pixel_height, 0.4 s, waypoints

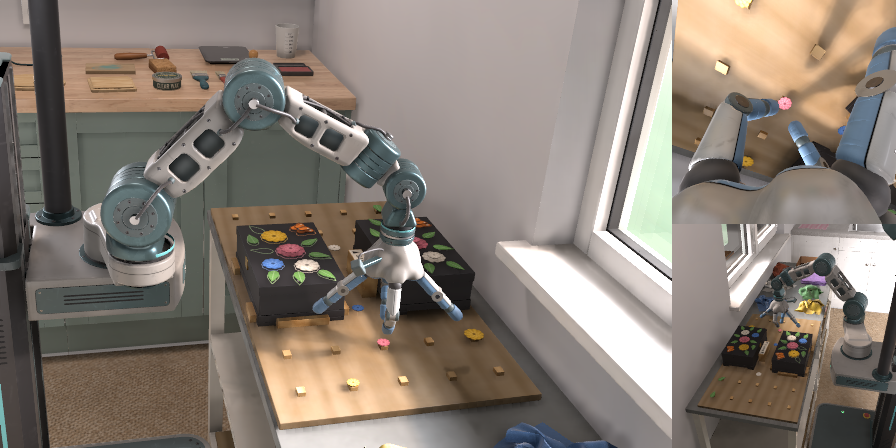R 147 760 1271, 0 100 0, -2 0 100, 26, tips 0 -22 158, 124 0 138, 0 22 157, -124 0 138. Base. Camera 837, 3 42 91, 100 -7 0

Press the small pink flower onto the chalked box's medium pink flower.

R384328054500502500501i500500500m500500500r501500500 B500500500
